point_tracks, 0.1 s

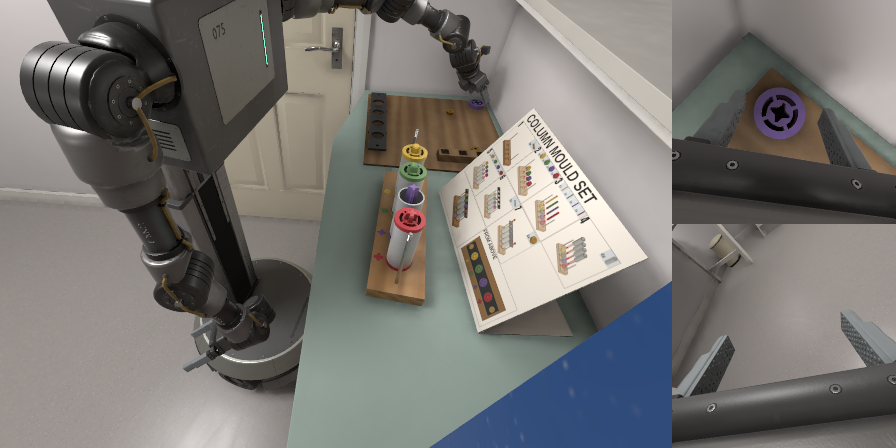R -391 342 891, -87 50 1, -22 -41 89, 110. L 537 -486 1225, 57 34 74, 38 69 -61, 75. Base. Camera 1487, 2 -67 -74
0: (229.8, 326.5, 0.890)
1: (187.7, 367.2, 0.834)
2: (195.7, 331.4, 0.949)
10: (469.3, 71.7, 1.136)
11: (486.2, 99.5, 1.196)
12: (469.8, 88.2, 1.254)
base: (0.000, 0.000, 0.000)

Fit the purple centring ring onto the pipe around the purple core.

0: (229.6, 326.6, 0.890)
1: (187.5, 367.3, 0.834)
2: (195.6, 331.5, 0.949)
10: (469.8, 72.6, 1.139)
11: (486.7, 100.1, 1.199)
12: (470.2, 88.7, 1.257)
